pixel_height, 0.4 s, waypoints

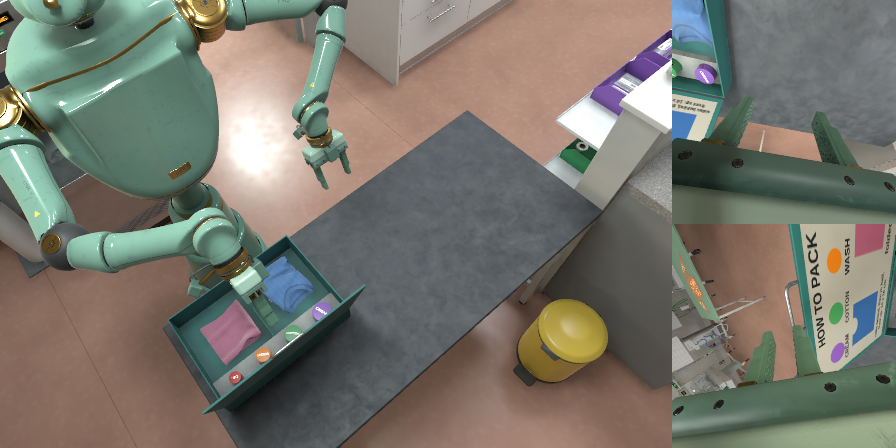R -201 913 327, 40 76 -51, -48 65 59, 22. L -83 1095 793, 24 93 -29, 78 0 62, 69. Base. Camera 1398, -6 86 50, 100 8 0

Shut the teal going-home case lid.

R282333441505500505497 L335176302
